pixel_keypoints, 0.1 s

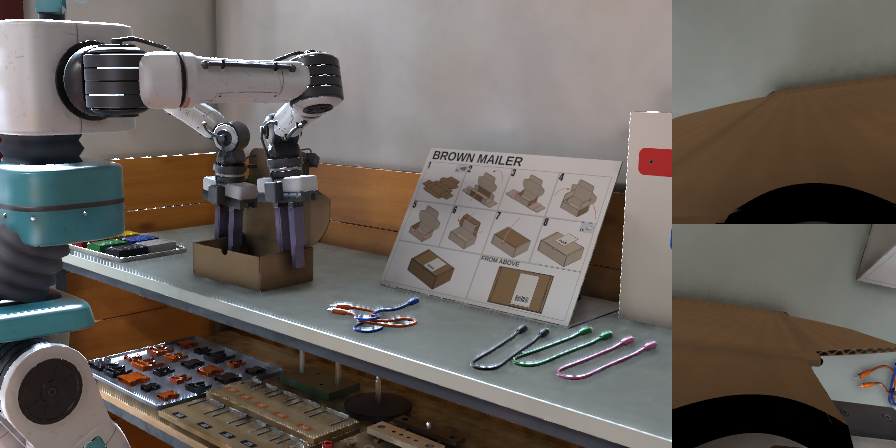R -85 73 1674, 7 99 9, 70 1 -71, 23. L -231 71 1824, -6 97 22, 70 20 -68, 31. Base. Camera 393, 0 -99 -16

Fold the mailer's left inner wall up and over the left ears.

R451435497450526495462527497 L393469500397554502384547500
